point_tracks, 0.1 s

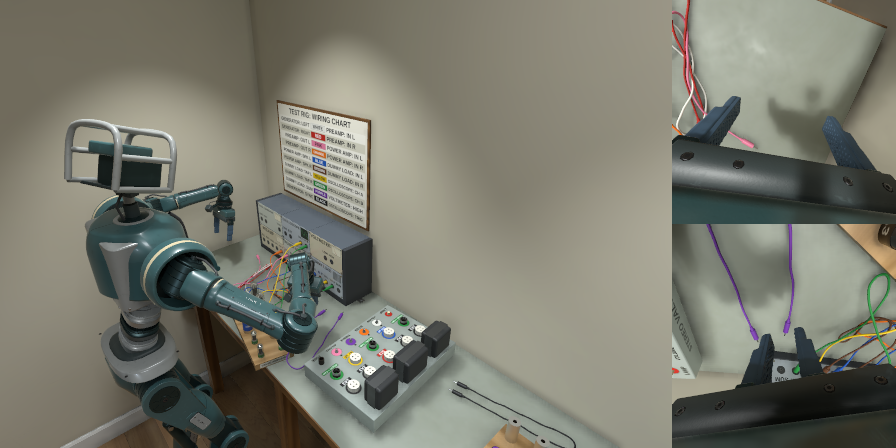R -87 267 1405, 13 70 70, -94 -13 30, 26. L -497 44 1788, -13 94 31, -70 -30 65, 98. Base. Camera 1779, -2 -90 -44
0: (303.5, 279.4, 1.321)
1: (316.1, 301.5, 1.398)
2: (303.8, 299.0, 1.412)
10: (223.1, 207.0, 1.751)
11: (215.2, 228.9, 1.827)
12: (229.1, 237.5, 1.750)
base: (0.000, 0.000, 0.000)

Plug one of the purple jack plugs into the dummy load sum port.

0: (304.6, 274.8, 1.348)
1: (318.5, 297.3, 1.421)
2: (307.4, 293.8, 1.441)
10: (223.2, 207.0, 1.751)
11: (215.3, 228.9, 1.827)
12: (229.1, 237.5, 1.750)
